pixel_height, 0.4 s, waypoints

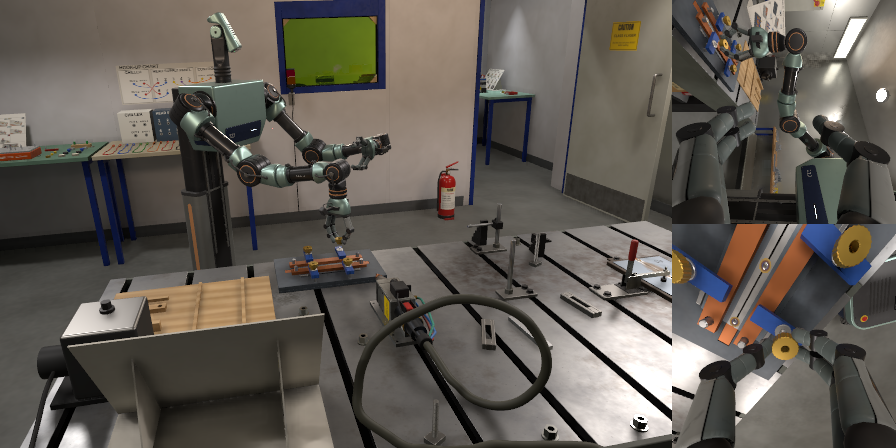R -11 620 1564, 0 100 0, -75 0 66, 20, tips 0 -19 145, 12 16 146, -12 18 147. L 60 413 1905, -52 4 -86, -8 -100 0, 64, tips 0 41 146, 12 -40 147, -12 -40 147. Base. Camera 707, -1 34 94, 100 4 0

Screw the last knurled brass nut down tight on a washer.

R339239084499500500485t500521491i500485494m500482493 L354155295500500500499t500499500i500500500m500500500 B500500500
